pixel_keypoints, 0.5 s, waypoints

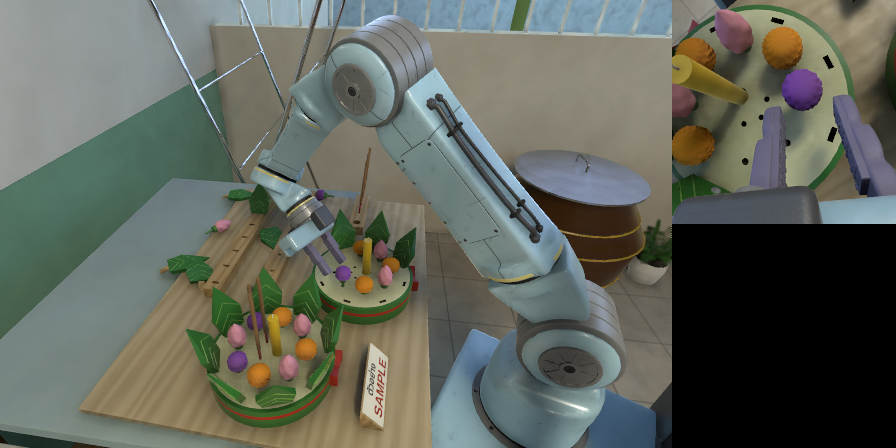R 3 64 709, 58 81 -1, -61 43 -66, 32. Base. Camera 547, 1 -83 -56

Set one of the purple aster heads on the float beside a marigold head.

R478451415509533471492554470 B500500500
